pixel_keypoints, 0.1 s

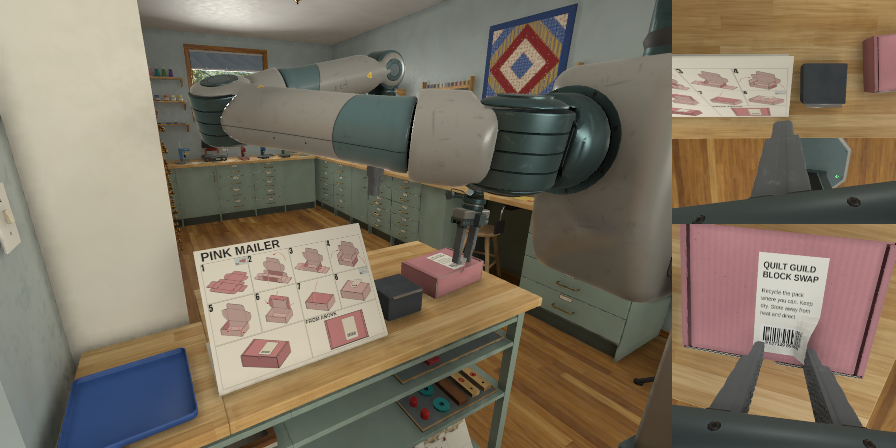R 410 113 1109, -11 97 23, 83 -4 55, 46. L 90 -80 803, -3 92 39, 81 -21 55, 0. Base. Camera 544, -1 -95 -30

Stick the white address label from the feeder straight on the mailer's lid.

R629498497617553501630549500 L541371500541447502532449497 B500500500
